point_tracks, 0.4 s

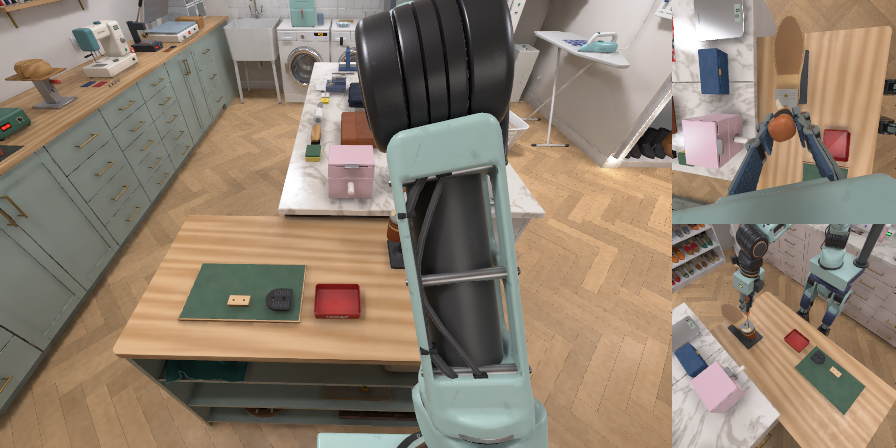R 171 -122 737, 22 55 80, 25 76 -59, 32. Base. Camera 765, 0 -72 -69
0: (401.7, 136.0, 0.641)
1: (399.5, 167.3, 0.752)
2: (407.6, 181.1, 0.722)
base: (0.000, 0.000, 0.000)

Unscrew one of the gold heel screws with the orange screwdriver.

0: (403.2, 129.1, 0.658)
1: (405.9, 170.6, 0.747)
2: (402.1, 175.1, 0.737)
